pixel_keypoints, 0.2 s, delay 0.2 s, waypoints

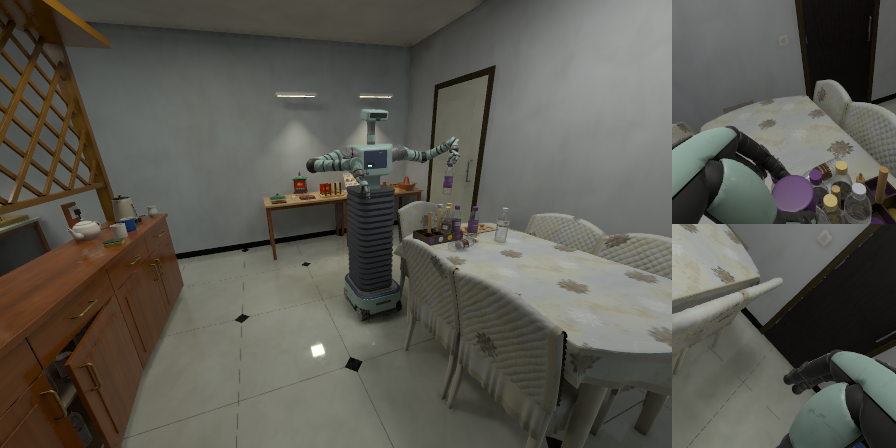R 167 -160 1432, 4 95 32, 32 29 -90, 81, tips 13 -10 103, 18 89 104, 3 90 105. L 829 -435 1787, -47 88 7, -39 -28 88, 17, tips 14 -19 104, 13 -59 105, 5 -38 53. Base. Camera 675, -4 -95 -31

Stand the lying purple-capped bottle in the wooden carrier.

R527426500524455500531460500t500500500 L619388450609411454610411463t501485496i501515496m500501501 B500501500
